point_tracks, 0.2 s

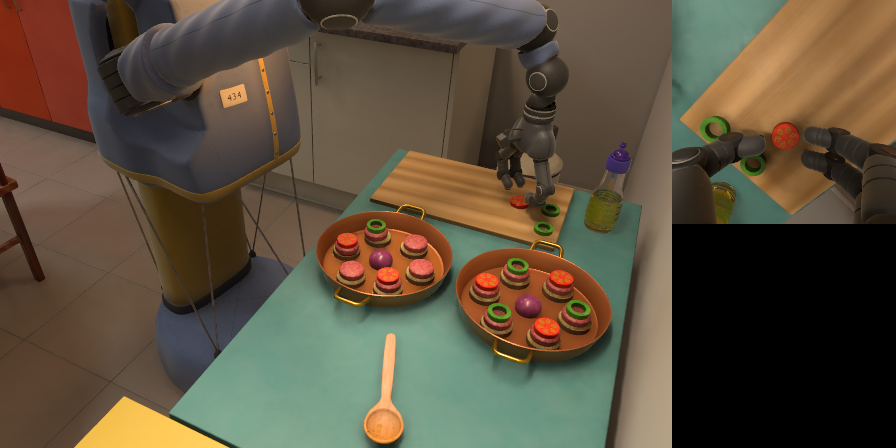R 398 -65 1258, 0 81 59, -28 -57 77, 41, tips 0 -33 159, 15 31 160, -15 31 160. Base. Camera 729, 0 -81 -59
0: (531.2, 143.0, 1.187)
1: (527.9, 200.3, 1.234)
2: (512.9, 185.2, 1.282)
3: (0.000, -0.033, 0.159)
4: (0.015, 0.031, 0.160)
5: (-0.015, 0.031, 0.160)
base: (0.000, 0.000, 0.000)

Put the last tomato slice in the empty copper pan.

0: (530.6, 150.2, 1.198)
1: (527.7, 207.1, 1.243)
2: (512.0, 191.2, 1.293)
3: (0.000, -0.034, 0.159)
4: (0.015, 0.033, 0.160)
5: (-0.015, 0.033, 0.160)
